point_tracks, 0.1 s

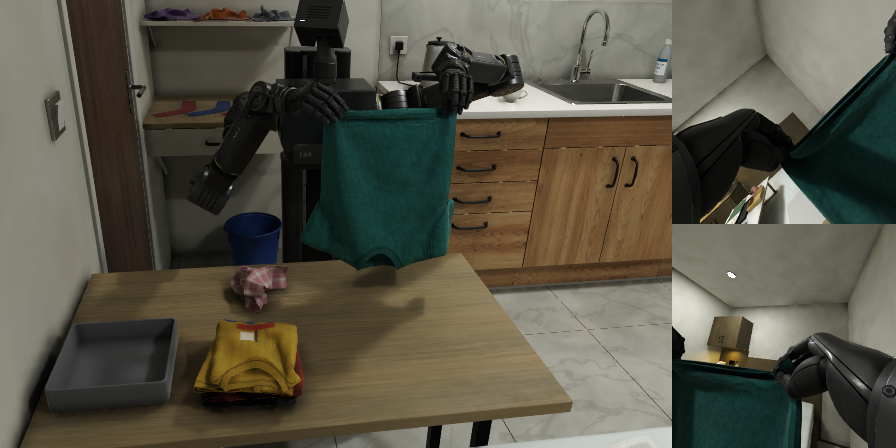R 9 -223 1194, 81 56 -17, 8 -39 -92, 0, tips 14 43 100, 20 50 105, 3 46 104, -10 43 103, -23 45 92. L 233 -235 1230, -8 95 -29, 5 29 95, 0, tips 10 -47 99, 20 -44 104, 3 -52 107, -10 -42 102, -23 -44 92. Base. Camera 1489, 2 -91 -42
0: (291.9, 80.8, 1.214)
1: (339.0, 114.7, 1.203)
2: (339.9, 109.1, 1.185)
3: (0.014, 0.043, 0.100)
4: (0.020, 0.050, 0.105)
5: (0.003, 0.046, 0.104)
6: (-0.010, 0.043, 0.103)
7: (-0.023, 0.045, 0.092)
10: (448.9, 59.0, 1.265)
11: (446.7, 111.9, 1.240)
12: (448.0, 107.3, 1.221)
13: (0.010, -0.047, 0.099)
14: (0.020, -0.044, 0.104)
15: (0.003, -0.052, 0.107)
16: (-0.010, -0.042, 0.102)
17: (-0.023, -0.044, 0.092)
base: (0.000, 0.000, 0.000)

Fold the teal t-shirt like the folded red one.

0: (291.7, 80.7, 1.214)
1: (338.8, 114.7, 1.203)
2: (339.7, 109.0, 1.185)
3: (0.017, 0.059, 0.090)
4: (0.017, 0.032, 0.097)
5: (0.004, 0.041, 0.101)
6: (-0.010, 0.043, 0.102)
7: (-0.023, 0.046, 0.092)
10: (449.0, 59.0, 1.265)
11: (446.8, 111.9, 1.240)
12: (448.1, 107.2, 1.221)
13: (0.016, -0.063, 0.088)
14: (0.016, -0.031, 0.098)
15: (0.004, -0.038, 0.101)
17: (-0.023, -0.043, 0.092)
